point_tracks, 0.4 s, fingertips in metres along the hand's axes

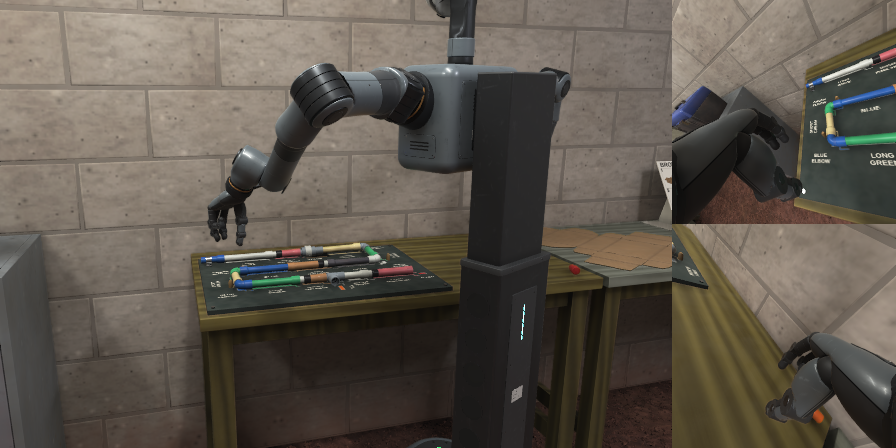R 553 -3 2073, -17 94 31, -72 -33 62, 32, tips 17 13 124, 26 79 125, 6 44 75, -13 40 67. L -266 33 1426, -1 98 22, 75 15 -64, 56, tips 16 -11 123, 27 -83 124, 6 -83 124, -13 -40 67. Base. Camera 543, 0 -97 -23
0: (495.0, 190.8, 2.036)
1: (493.0, 224.6, 2.057)
2: (480.4, 219.9, 2.089)
3 thumb: (0.017, 0.013, 0.124)
4 index: (0.026, 0.079, 0.125)
5 middle: (0.006, 0.044, 0.075)
6 ring: (-0.013, 0.040, 0.067)
10: (227.7, 188.9, 1.400)
11: (238.9, 238.8, 1.402)
12: (219.7, 233.7, 1.451)
13 thumb: (0.016, -0.011, 0.123)
14 index: (0.027, -0.083, 0.124)
15 middle: (0.006, -0.083, 0.124)
16 ring: (-0.013, -0.040, 0.067)
base: (0.000, 0.000, 0.000)

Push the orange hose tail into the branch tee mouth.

0: (498.5, 188.8, 2.082)
1: (495.3, 221.7, 2.105)
2: (485.5, 216.4, 2.146)
4 index: (0.027, 0.079, 0.125)
5 middle: (0.006, 0.044, 0.076)
10: (227.6, 188.9, 1.400)
11: (238.9, 238.8, 1.402)
12: (219.6, 233.7, 1.451)
15 middle: (0.006, -0.084, 0.124)
